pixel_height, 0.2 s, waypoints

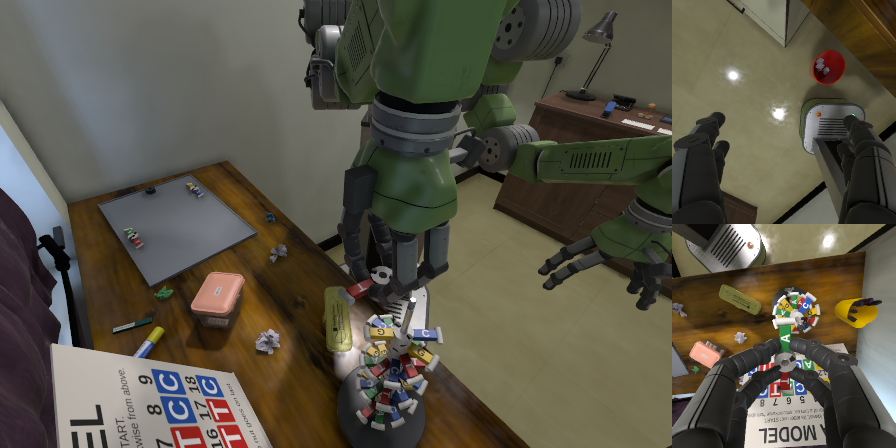R 57 241 218, 0 100 1, 54 1 -84, 5, tips 18 -9 146, 18 13 146, -18 12 145, -18 -10 145. L 480 423 365, 0 100 0, -96 0 27, 126, tips 18 74 147, 18 -74 147, -18 -74 147, -18 74 147. Base. Camera 579, 2 63 78, 100 -3 0

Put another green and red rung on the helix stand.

R410281332499496500495t500525486i500465478m500466479r500533479 L591285156 B500500500
